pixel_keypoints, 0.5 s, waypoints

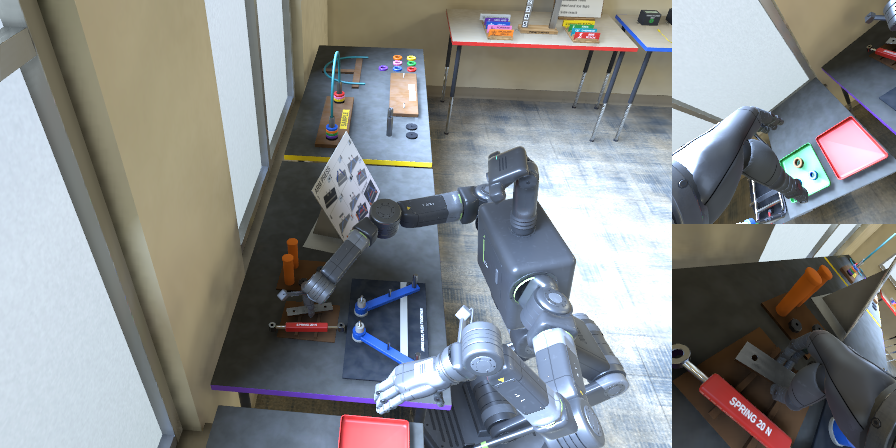R -82 267 1687, 0 77 63, -20 -62 76, 27, tips 15 26 124, 23 68 125, 6 68 125, -9 40 62, -20 39 56. L 148 348 1062, 0 77 63, 99 7 -8, 96, tips 15 12 123, 21 -106 124, 4 -106 125, -13 -107 122, -28 -104 102. Base. Camera 1313, 0 -77 -63

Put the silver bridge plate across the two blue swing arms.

R486565470489612475484603467t501516496i499492498m500493497r499500496l500501496 L579704500 B500500500
